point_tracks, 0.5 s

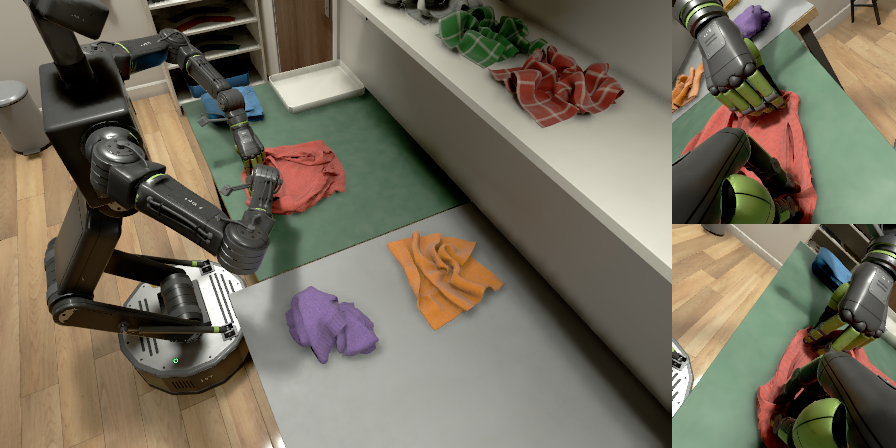R -238 -63 1355, -2 64 77, -36 -72 59, 0, tips 18 47 122, 21 63 124, 4 52 126, -13 53 122, -27 55 109. L -283 -175 1449, 0 66 75, -51 -64 57, 0, tips 14 -40 125, 22 -52 126, 4 -58 125, -13 -48 122, -27 -50 109. Base. Camera 1803, 0 -65 -76
0: (251.7, 173.4, 1.262)
1: (257.6, 204.4, 1.349)
2: (255.9, 199.9, 1.361)
3: (0.018, 0.047, 0.122)
4: (0.021, 0.063, 0.124)
5: (0.004, 0.052, 0.126)
6: (-0.013, 0.053, 0.122)
7: (-0.027, 0.055, 0.109)
10: (242.2, 139.5, 1.359)
11: (246.7, 167.4, 1.455)
12: (249.3, 171.0, 1.443)
13: (0.014, -0.040, 0.125)
14: (0.022, -0.052, 0.126)
15: (0.004, -0.058, 0.125)
16: (-0.013, -0.048, 0.122)
17: (-0.027, -0.050, 0.109)
base: (0.000, 0.000, 0.000)

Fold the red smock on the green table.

0: (250.5, 166.2, 1.241)
1: (256.5, 198.4, 1.327)
2: (254.8, 193.8, 1.338)
3: (0.018, 0.064, 0.113)
4: (0.021, 0.053, 0.121)
5: (0.005, 0.044, 0.122)
7: (-0.027, 0.054, 0.109)
10: (240.8, 132.4, 1.339)
11: (245.4, 161.1, 1.435)
12: (247.9, 164.6, 1.424)
13: (0.018, -0.067, 0.112)
14: (0.019, -0.033, 0.118)
15: (0.004, -0.053, 0.122)
16: (-0.013, -0.047, 0.122)
17: (-0.027, -0.049, 0.109)
